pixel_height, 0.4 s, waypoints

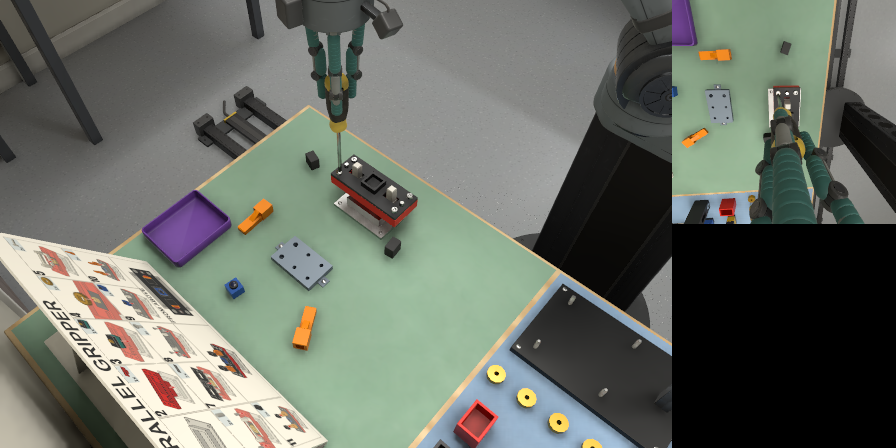R -18 571 628, 0 100 -1, 1 1 100, 31. Base. Camera 809, -3 82 57, 100 3 0

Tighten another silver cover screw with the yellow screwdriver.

R336096232500580499492 B500499500
